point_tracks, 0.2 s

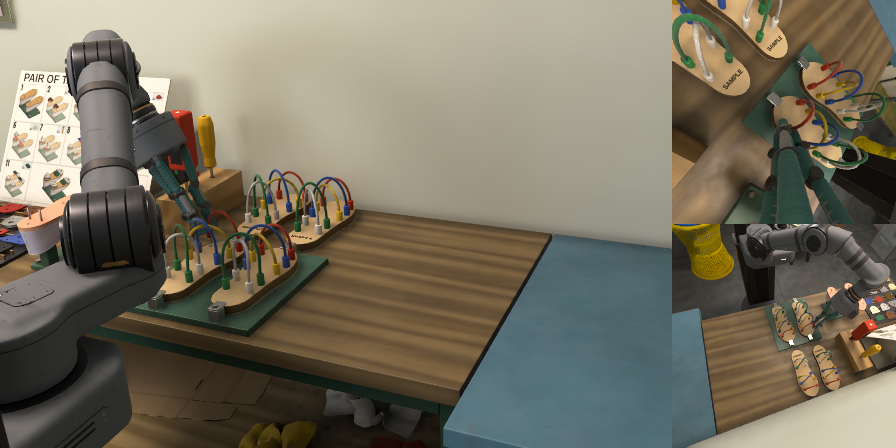R -228 3 1407, 49 86 14, 73 -32 -61, 14. Base. Camera 598, -6 -92 -39
0: (166.6, 163.9, 1.390)
1: (196.4, 227.7, 1.417)
2: (208.9, 221.4, 1.396)
base: (0.000, 0.000, 0.000)

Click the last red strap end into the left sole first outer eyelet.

0: (166.6, 167.9, 1.393)
1: (198.9, 230.3, 1.415)
2: (206.3, 226.6, 1.403)
